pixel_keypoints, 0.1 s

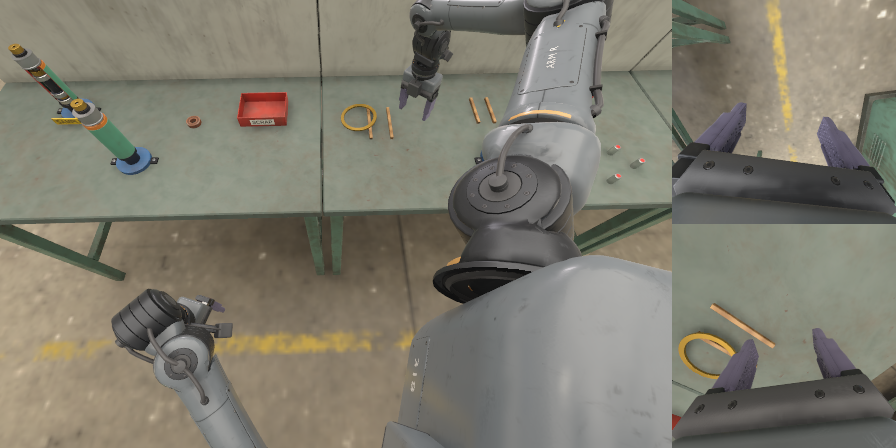R 240 -350 869, 5 43 90, 77 55 -31, 72. L -279 232 611, 0 44 90, -29 86 -42, 94. Base. Head -73 64. Camera 736, 0 -44 -90

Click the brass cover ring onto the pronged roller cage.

R567267513550309514572332509 L342650500 B500500500
